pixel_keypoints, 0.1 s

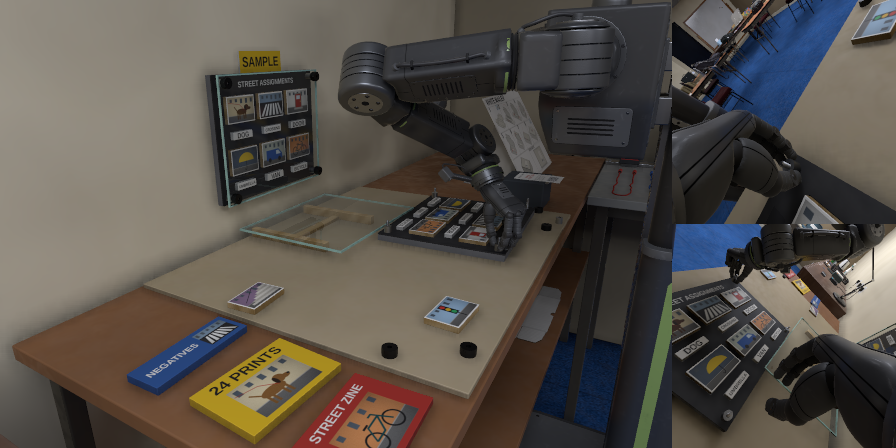R 258 -216 1271, 2 95 32, -47 29 -83, 22, tips 12 22 104, 19 57 106, 5 57 105, -8 34 56, -18 33 50. L 319 37 955, 2 95 32, -52 -26 81, 10, tips 13 -26 105, 20 -49 105, 5 -50 106, -8 -36 47, -18 -35 43. Base. Camera 394, -2 -95 -32

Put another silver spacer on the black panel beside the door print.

R594291527594359524590362529t500500500m500500499r500500500l500500499 L666438500654524502668531497t500502500i500498500m500498500r500500500l501501501 B500500500
